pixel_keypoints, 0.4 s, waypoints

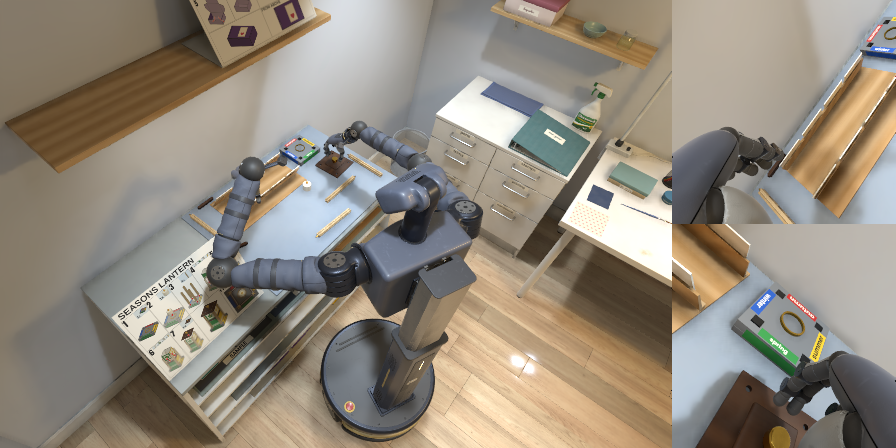R -8 -304 1910, -4 61 79, -81 -49 34, 47, tips 15 16 124, 24 78 125, 6 78 125, -10 40 66, -22 39 60. L -286 -122 1458, -4 61 79, 46 72 -52, 96, tips 15 12 123, 21 -106 124, 4 -106 125, -13 -107 122, -28 -104 102. Base. Camera 1415, 4 -61 -79

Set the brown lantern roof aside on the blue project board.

R498366502504402501490391503t500500500i500500500m500500500r499500500l501500500 L412408500
